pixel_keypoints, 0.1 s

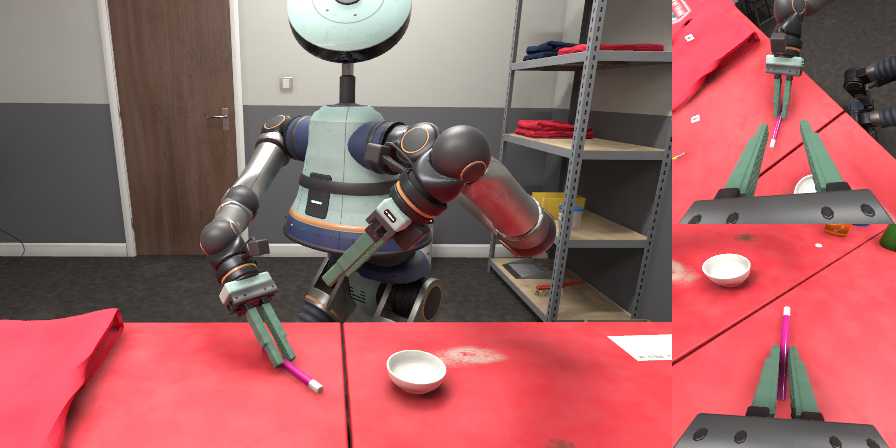R -82 203 705, 51 77 -38, -75 18 -64, 11. L 8 67 643, -60 65 46, 50 -15 86, 42. Camera 405, 1 -96 -27

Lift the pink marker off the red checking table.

R412599500451692495440699505 L562486500
